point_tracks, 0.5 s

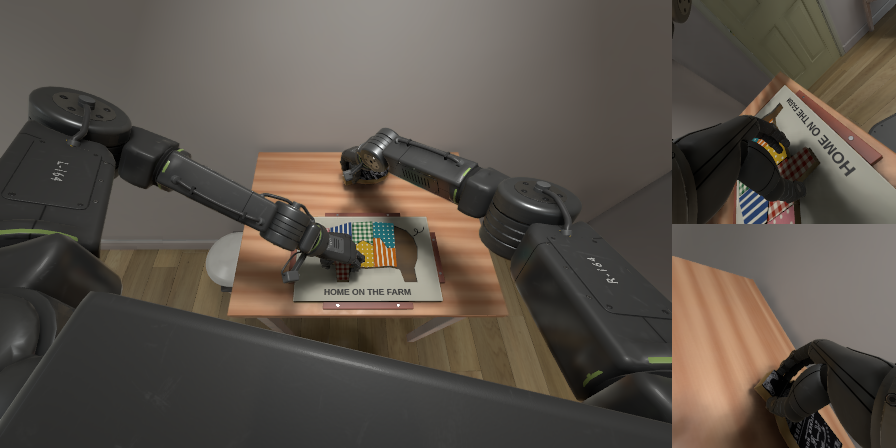R 42 -137 753, 0 49 87, -45 -77 44, 26, tips 13 19 104, 19 57 105, 6 58 105, -8 34 51, -17 33 46. L 11 96 611, 1 46 89, -100 0 1, 47, tips 13 -9 105, 20 -69 105, 5 -69 106, -8 -34 55, -18 -33 48. Base. Head 12 60. Camera 631, 0 -50 -87
0: (352.2, 141.9, 0.649)
1: (353.8, 180.0, 0.743)
2: (346.0, 168.6, 0.763)
3: (0.013, 0.019, 0.104)
4: (0.019, 0.057, 0.105)
5: (0.006, 0.058, 0.105)
6: (-0.008, 0.034, 0.051)
7: (-0.017, 0.033, 0.046)
10: (340.4, 244.4, 0.504)
11: (325.2, 265.0, 0.611)
12: (354.4, 265.0, 0.611)
13: (0.013, -0.009, 0.105)
14: (0.020, -0.069, 0.105)
15: (0.005, -0.069, 0.106)
16: (-0.008, -0.034, 0.055)
17: (-0.018, -0.033, 0.048)
base: (0.000, 0.000, 0.000)
head: (0.210, 1.046)

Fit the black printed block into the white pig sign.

0: (379.9, 171.5, 0.567)
1: (379.0, 205.1, 0.668)
2: (368.2, 199.5, 0.677)
3: (0.016, 0.048, 0.094)
4: (0.018, 0.043, 0.100)
5: (0.005, 0.043, 0.099)
6: (-0.008, 0.034, 0.048)
7: (-0.018, 0.034, 0.044)
10: (300.2, 205.9, 0.533)
11: (292.3, 237.6, 0.632)
12: (319.0, 228.6, 0.644)
15: (0.005, -0.069, 0.105)
16: (-0.008, -0.034, 0.054)
17: (-0.017, -0.033, 0.050)
